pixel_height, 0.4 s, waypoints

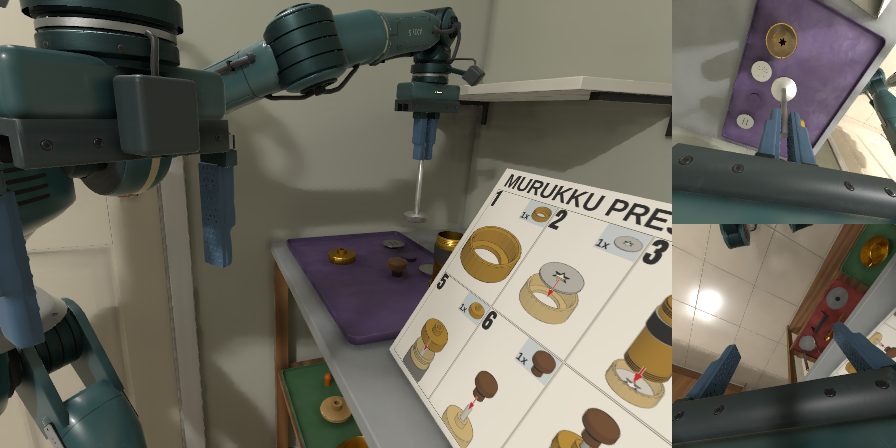R -116 100 213, 0 100 0, 53 0 85, 110. L 163 68 712, 0 100 1, -87 0 -49, 9. Camera 330, 1 28 96, 100 -3 0

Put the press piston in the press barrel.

R139275230 L458154266500508500491
